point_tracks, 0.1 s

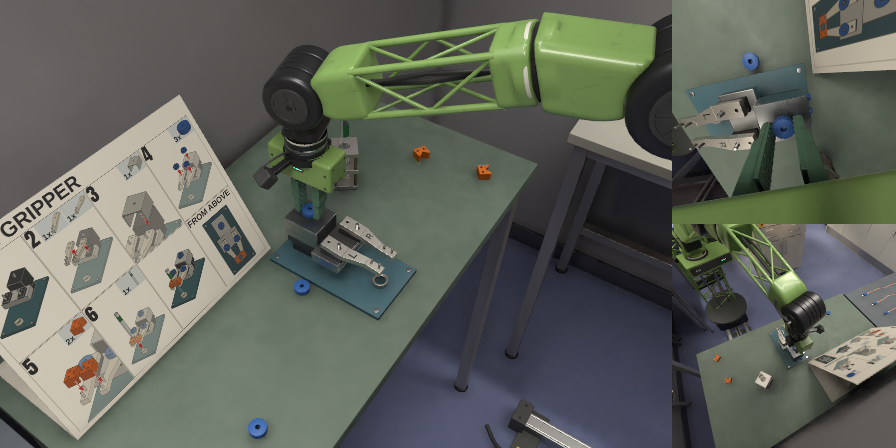R -42 -19 1046, 1 68 73, -84 -38 37, 24. Base. Camera 844, -1 -68 -73
0: (306.0, 155.3, 0.958)
1: (320.9, 216.5, 1.037)
2: (298.2, 206.3, 1.054)
base: (0.000, 0.000, 0.000)

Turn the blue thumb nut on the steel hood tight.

0: (306.0, 155.3, 0.958)
1: (313.0, 214.9, 1.040)
2: (305.9, 207.9, 1.051)
